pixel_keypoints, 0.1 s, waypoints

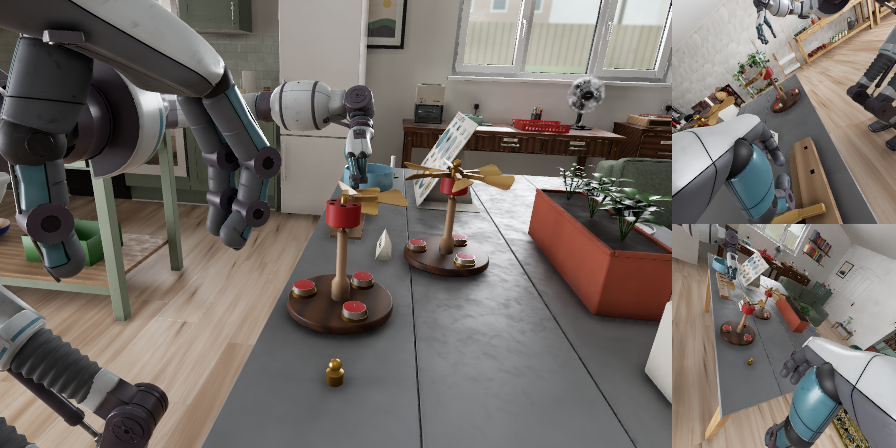R -118 4 281, -3 94 34, 79 -19 59, 80, tips 21 8 153, 34 108 155, 9 108 155. L 50 -94 1171, -2 97 25, -7 -25 97, 5, tips 24 -41 133, 27 -77 135, 9 -54 93. Base. Camera 406, 3 -94 -34

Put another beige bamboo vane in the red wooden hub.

R296207505236532506388490498t500500500i500500500m500500500 L518403541516465545516468539t500500500i500500500m500500500 B500500500
